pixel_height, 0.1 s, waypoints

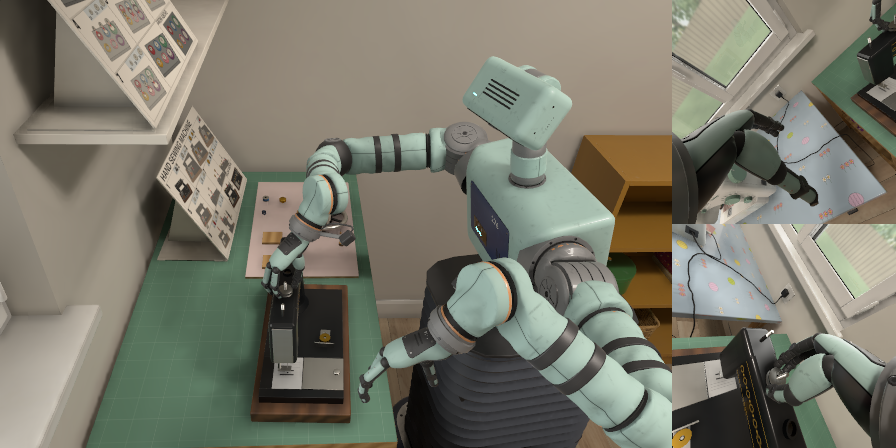R -76 725 774, 0 100 1, -82 0 -58, 23, tips 13 21 104, 20 56 105, 6 57 105. L 107 623 473, 0 100 0, 98 0 18, 81, tips 13 10 103, 18 -89 104, 3 -90 105. Base. Camera 966, 2 59 81, 100 -3 0

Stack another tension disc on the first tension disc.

R285287241500500500503t500498500i500502500m500502500 L399384343500500500500 B500500500
